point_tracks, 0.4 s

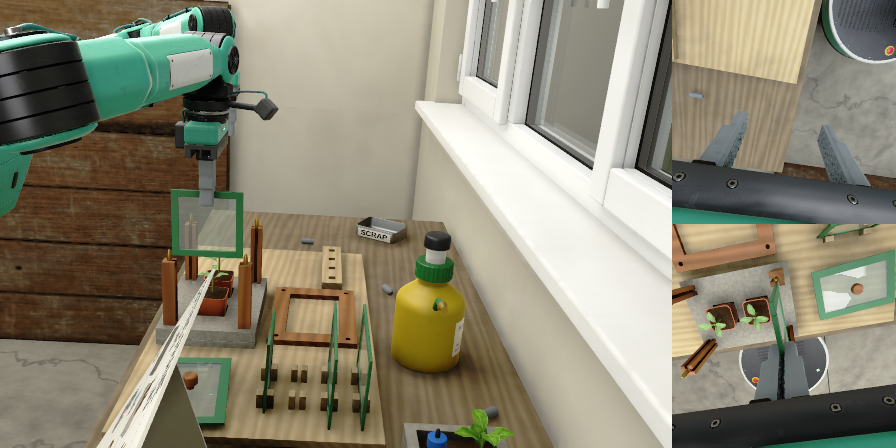R -197 -41 1034, -6 95 32, 1 32 -95, 3. L -259 -199 1412, -6 94 33, -100 -5 -3, 70. Base. Camera 567, 6 -94 -32
0: (206.2, 118.3, 0.996)
1: (207.8, 194.2, 1.045)
2: (205.3, 198.5, 1.023)
10: (210.8, 69.1, 1.373)
11: (189.1, 126.4, 1.410)
12: (232.6, 128.8, 1.413)
base: (0.000, 0.000, 0.000)

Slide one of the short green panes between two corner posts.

0: (206.3, 125.5, 0.999)
1: (207.7, 201.2, 1.047)
2: (205.5, 205.0, 1.028)
